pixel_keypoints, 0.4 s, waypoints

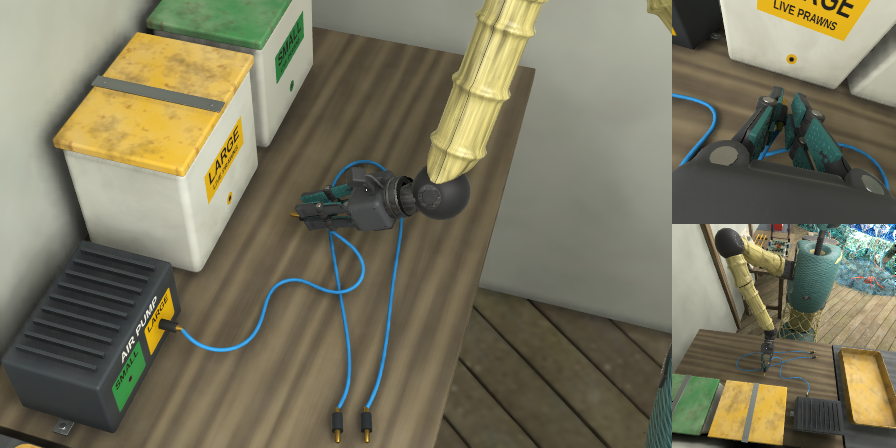R -35 -22 1454, -83 12 55, 32 -70 64, 14. Base. Camera 1933, 0 -67 -74

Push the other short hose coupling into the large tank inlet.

R507452509444473511449460505 B500500500
